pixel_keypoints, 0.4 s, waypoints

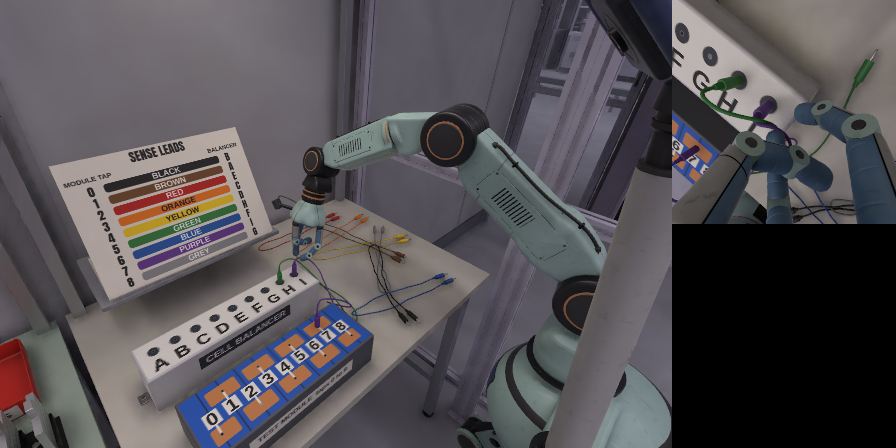R -101 80 975, -27 93 25, 63 -3 78, 27, tips 0 29 103, 17 9 146, -17 1 145. Base. Camera 742, 3 -84 -54

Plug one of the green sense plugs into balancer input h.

R493490548460536535475547532t500500499i500500500m500509502 B500500500
